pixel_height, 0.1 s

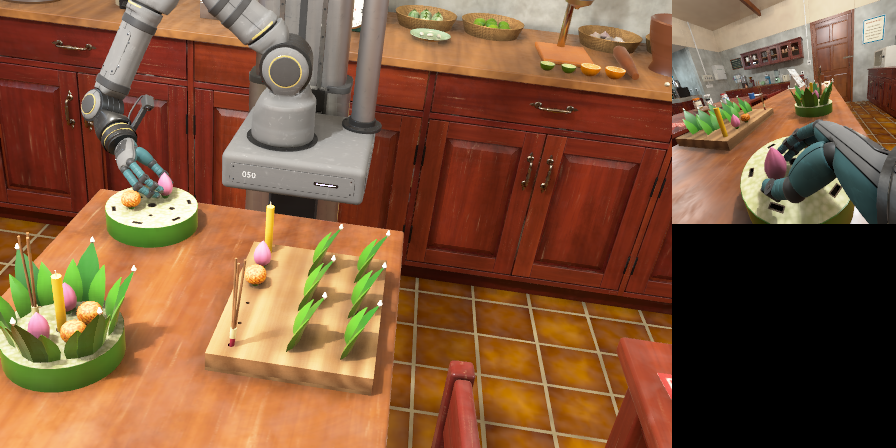R -261 613 1170, 81 55 -20, -18 -10 -98, 36, tips 13 15 104, 18 64 105, 4 64 105. Camera 678, 5 49 87, 100 -9 0

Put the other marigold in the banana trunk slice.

R157178078500500500502t500498500i500502500m500502500
